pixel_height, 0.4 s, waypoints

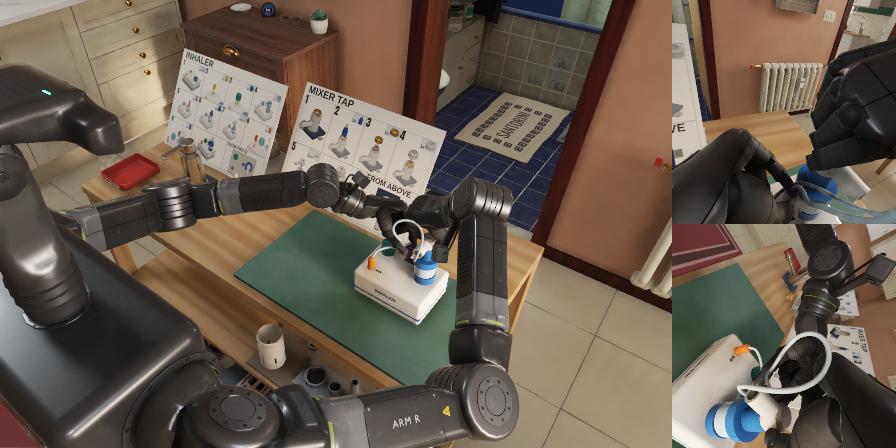R 177 689 734, 21 93 31, -79 -2 61, 14, tips 15 25 124, 15 63 125, 7 44 63, -10 42 56, -22 42 51. L 146 734 763, 48 70 -53, -74 0 -67, 4, tips 15 -32 125, 16 -57 126, 7 -44 67, -10 -42 60, -21 -40 53. Base. Camera 883, 0 66 75, 100 1 0

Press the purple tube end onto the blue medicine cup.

R426238192500500500486t502511498i502490497m500500500r499500500l500500500 L407248137500500500496t500493499i501507498m500500500r500500500l501500499 B500500500
